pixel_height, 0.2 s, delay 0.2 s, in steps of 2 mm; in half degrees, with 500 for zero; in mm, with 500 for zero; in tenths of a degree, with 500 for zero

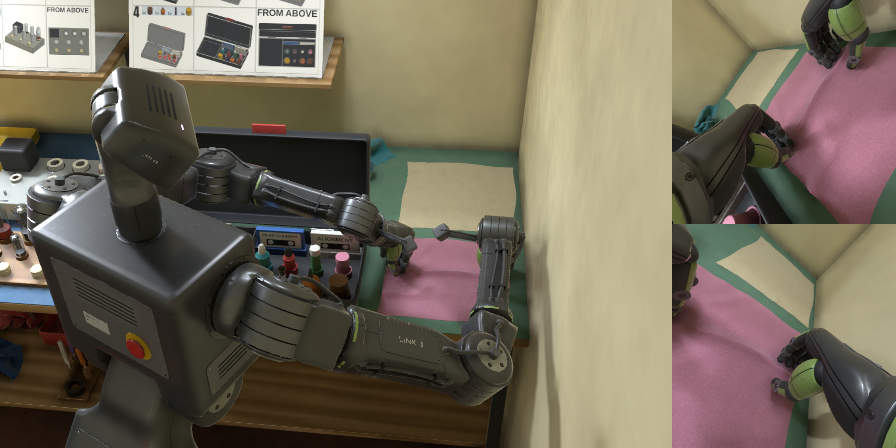R 258 1118 1195, 0 100 0, 24 0 97, 26, tips 15 26 124, 21 67 125, 4 67 125, -12 68 122, -28 69 109. L 83 1118 1222, 2 100 1, -62 2 -79, 0, tips 15 -40 125, 21 -52 126, 4 -55 126, -13 -52 122, -28 -54 110. Base. Camera 1953, -2 63 77, 100 4 0

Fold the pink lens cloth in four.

R486275416500500500502t499499501i499500501r500500500l500500500 L397269416500500500500t500492499i500505499m500500499r500505500l500505500 B500500500
